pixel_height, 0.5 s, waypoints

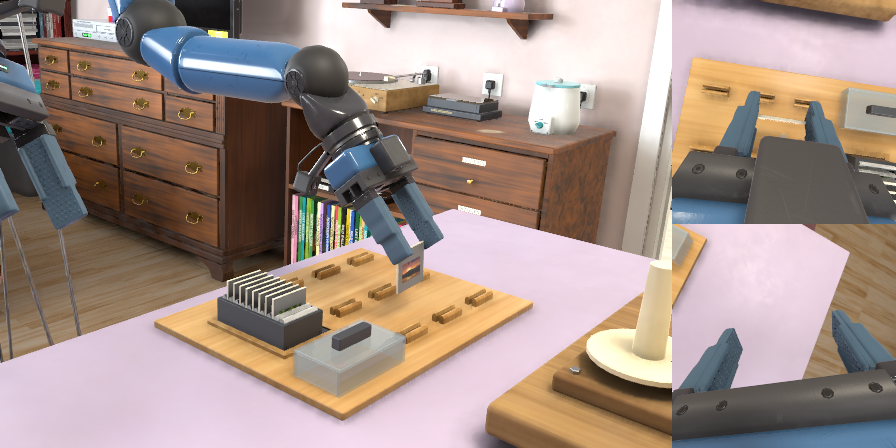R -223 170 560, 48 81 -34, -15 -30 -94, 94. L 100 275 824, 53 76 -38, -65 8 -75, 49. Camera 378, 1 30 95, 100 -4 0

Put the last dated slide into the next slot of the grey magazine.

R032206207 L325249111506500494496
